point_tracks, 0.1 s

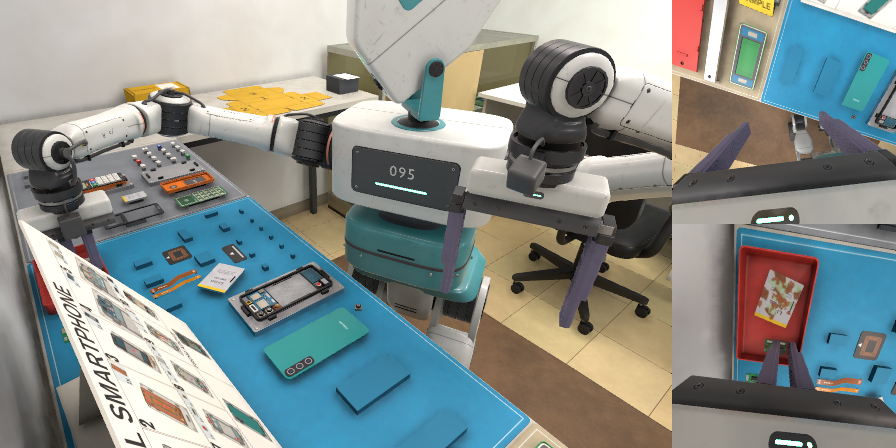R -447 109 773, -1 86 52, 80 -31 52, 16. L 207 89 516, -1 86 52, -90 -23 37, 128. Base. Camera 514, 0 -86 -52
0: (71.4, 226.7, 0.711)
1: (81.3, 285.9, 0.764)
2: (102.6, 278.5, 0.782)
10: (526.9, 210.4, 0.454)
11: (443.2, 278.8, 0.544)
12: (569.8, 314.1, 0.489)
base: (0.000, 0.000, 0.000)

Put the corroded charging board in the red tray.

0: (71.4, 227.0, 0.711)
1: (79.8, 286.7, 0.763)
2: (104.0, 278.3, 0.784)
10: (526.7, 210.4, 0.454)
11: (443.1, 278.7, 0.544)
12: (569.7, 314.0, 0.489)
